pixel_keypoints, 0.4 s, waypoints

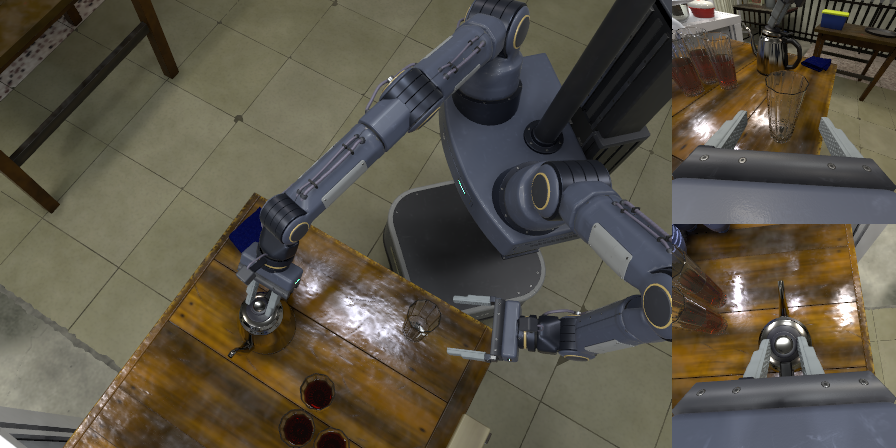R -149 157 1072, -28 74 61, -86 -48 20, 36. L 245 205 1098, -91 -3 41, 20 -90 38, 97. Camera 1968, 1 -39 -92

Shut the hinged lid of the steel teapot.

R436557502434629503414610502 L680659500
